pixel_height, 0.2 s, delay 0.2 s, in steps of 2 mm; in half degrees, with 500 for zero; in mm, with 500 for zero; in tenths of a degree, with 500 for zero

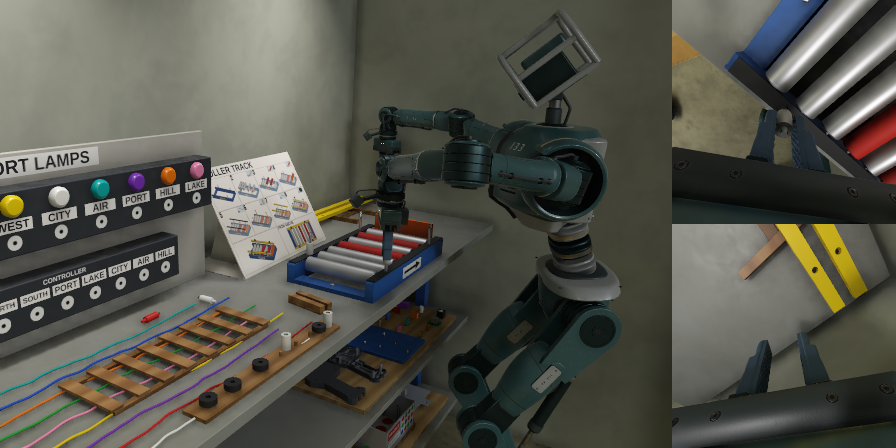R 202 394 2192, 0 100 0, -56 0 83, 30. L 140 446 1359, 0 100 0, 0 0 100, 18. Base. Camera 1365, 1 27 96, 100 -4 0

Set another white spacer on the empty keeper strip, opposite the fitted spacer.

L385261449500501500512 B500500500
